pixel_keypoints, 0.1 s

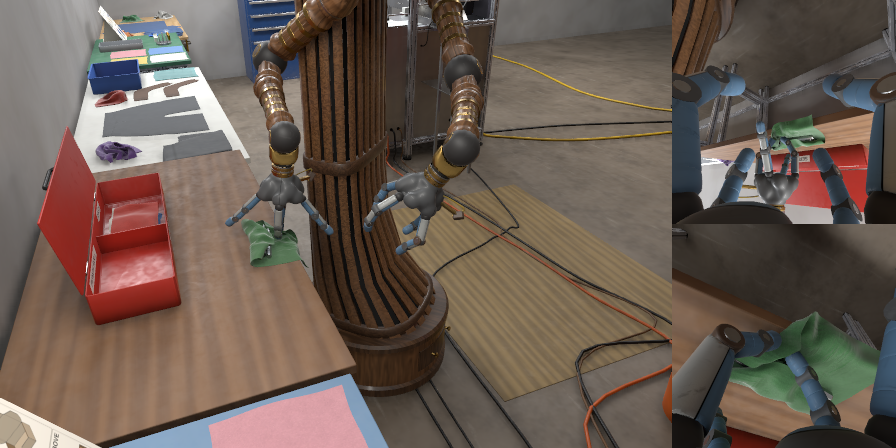R -161 19 1418, -11 86 50, 0 51 -86, 15, tips 0 -18 178, 143 0 161, 0 17 178, -141 0 162. L 138 9 1288, -52 64 56, 38 76 -53, 119, tips 0 70 179, 70 0 179, 0 -69 179, -69 0 179. Base. Camera 1599, -3 -86 -51

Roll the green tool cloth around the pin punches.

R445456500443508496442514504t500507496i499500500m500489494r499500499 L580457500564537498540473501t500500500i500500500m500500500r500500500 B500500500
